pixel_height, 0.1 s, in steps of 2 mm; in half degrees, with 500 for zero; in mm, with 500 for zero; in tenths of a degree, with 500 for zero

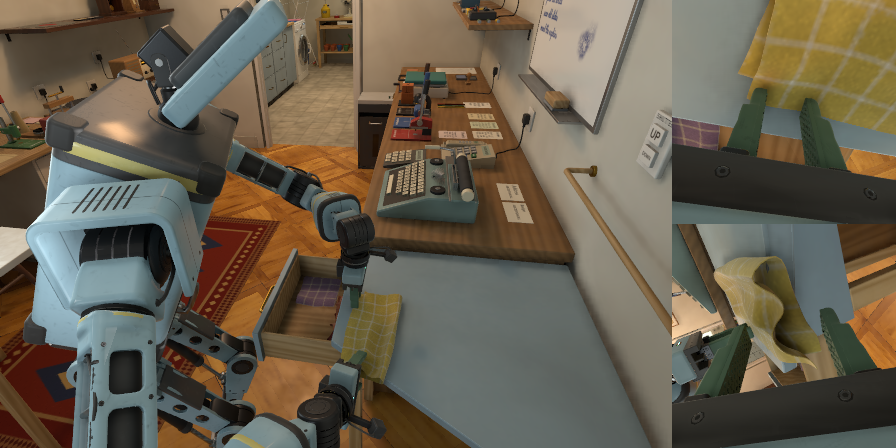R 21 715 521, 35 44 83, -17 90 -40, 60. L 25 706 732, 0 100 -1, -19 -1 -98, 30. Base. Camera 1459, -2 55 84, 100 4 0

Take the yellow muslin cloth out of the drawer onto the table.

R358368374500500500488 L355298376500500500500
